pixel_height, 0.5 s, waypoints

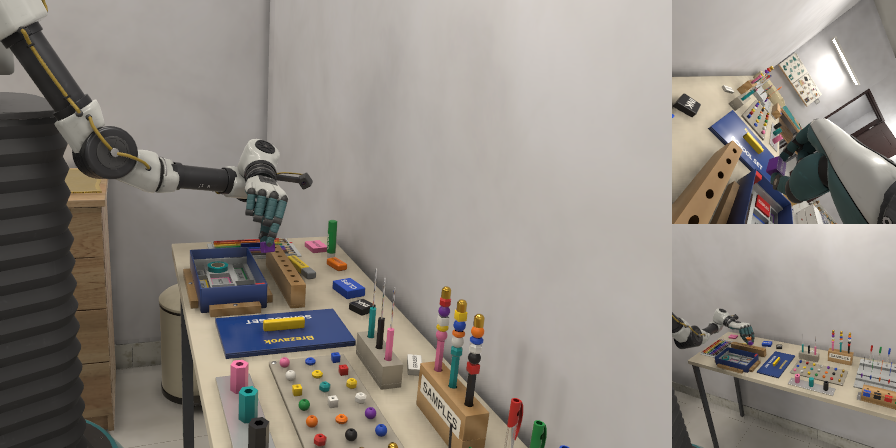R -107 381 1112, -7 83 -56, 38 -50 -78, 8, tips 15 31 124, 15 63 125, 7 45 63, -10 43 56, -22 42 51. Base. Camera 494, 2 29 96, 100 -5 0

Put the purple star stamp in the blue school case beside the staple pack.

R266239114500500500492t501511497i502489497m500500500r500500500l501499501 B471575413
